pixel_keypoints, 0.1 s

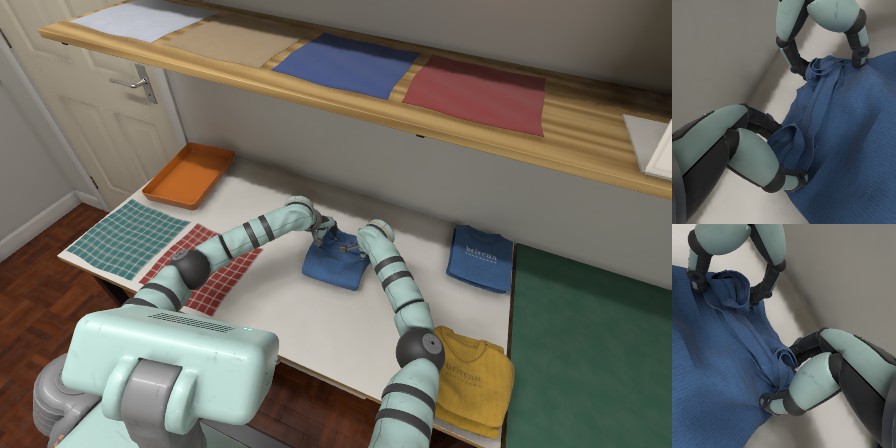R 77 80 1027, -5 67 74, 2 -74 67, 37, tips 12 14 104, 18 65 105, 3 64 105. L -31 47 1050, -5 67 74, -68 52 -52, 38, tips 13 -14 104, 17 -64 105, 3 -64 105. Base. Camera 1641, 5 -67 -74

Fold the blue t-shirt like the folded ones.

R529499497525548501524529495t500499500i500499500m500500500 L489481498483528500494515496t500500500i500500500m500499499 B500500500
